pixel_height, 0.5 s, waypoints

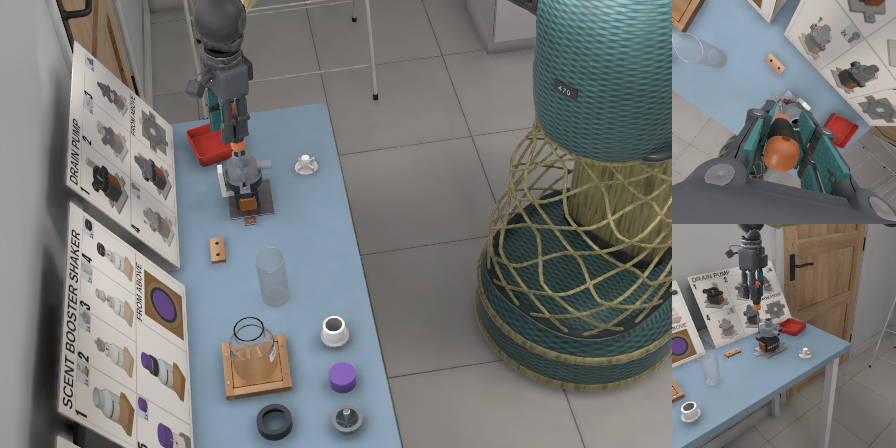R -268 1184 1373, -7 100 -2, -56 -2 83, 31. Camera 1433, -4 73 68, 100 6 0

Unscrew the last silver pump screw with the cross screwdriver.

R230126248499455499469
